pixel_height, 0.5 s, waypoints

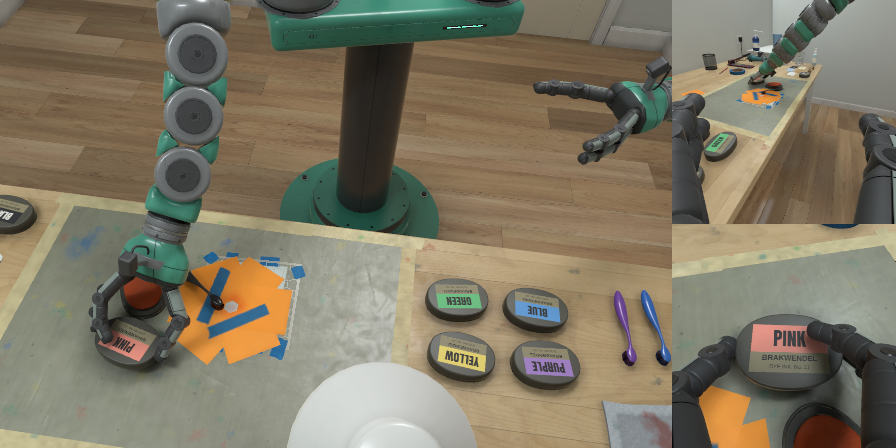R -249 712 374, -30 67 -68, -94 -8 33, 73, tips 0 -48 145, 12 27 145, -12 56 146. L 367 533 657, -97 7 -22, -22 1 98, 126, tips 0 75 145, 12 -74 147, -12 -74 147. Camera 747, 4 77 64, 100 -5 0

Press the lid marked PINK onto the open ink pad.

R121311052500541500481t500530495i500493499m500459496
